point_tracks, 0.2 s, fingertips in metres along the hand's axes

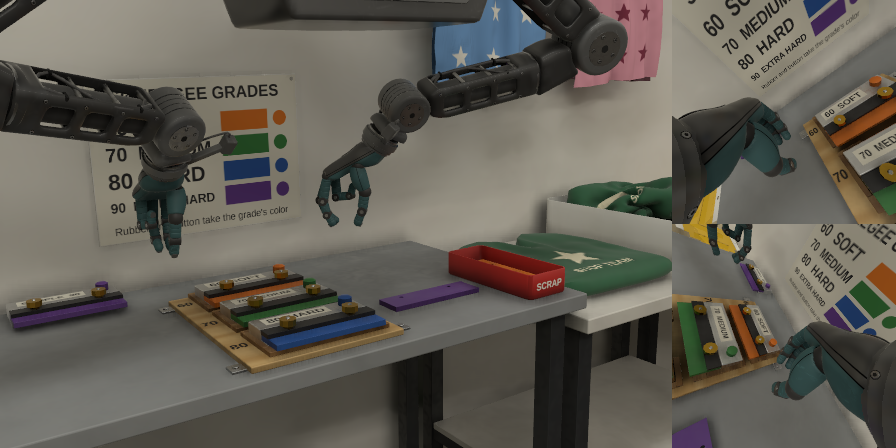R 17 -10 1256, 3 98 21, -95 -4 32, 30, tips 15 24 125, 24 69 126, 6 69 125, -10 40 66. L -258 33 1097, 3 98 21, 51 16 -84, 30, tips 15 -24 124, 23 -69 125, 6 -69 125, -10 -40 66. Base. Camera 1236, -3 -98 -21
0: (342.5, 149.5, 1.231)
1: (357.9, 217.7, 1.248)
2: (331.1, 216.7, 1.264)
3 thumb: (0.015, 0.024, 0.125)
4 index: (0.024, 0.069, 0.126)
5 middle: (0.006, 0.069, 0.125)
6 ring: (-0.010, 0.040, 0.066)
10: (161.9, 167.1, 1.072)
11: (173.1, 247.4, 1.076)
12: (162.9, 241.3, 1.118)
13 thumb: (0.015, -0.024, 0.124)
14 index: (0.023, -0.069, 0.125)
15 middle: (0.006, -0.069, 0.125)
16 ring: (-0.010, -0.040, 0.066)
base: (0.000, 0.000, 0.000)

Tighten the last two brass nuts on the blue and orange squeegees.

done
